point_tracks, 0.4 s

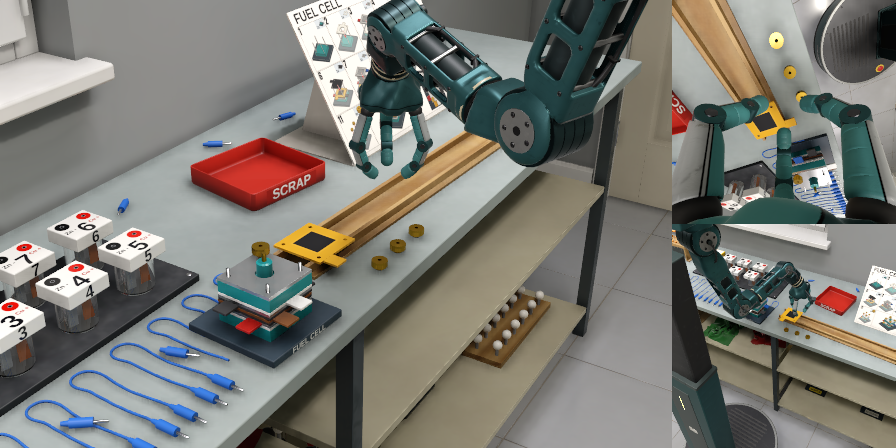R 79 -89 1421, 0 89 46, 4 46 -89, 40, tips 0 -28 153, 25 14 153, -25 14 152. Base. Camera 744, 0 -88 -48
0: (389.6, 87.2, 1.366)
1: (386.0, 155.7, 1.448)
2: (389.6, 172.0, 1.394)
3: (0.000, -0.028, 0.153)
4: (0.025, 0.014, 0.153)
5: (-0.025, 0.014, 0.152)
base: (0.000, 0.000, 0.000)

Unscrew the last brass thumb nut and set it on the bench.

0: (337.6, 104.4, 1.309)
1: (332.2, 174.9, 1.390)
2: (343.7, 192.2, 1.338)
4: (0.025, 0.015, 0.153)
5: (-0.026, 0.015, 0.152)
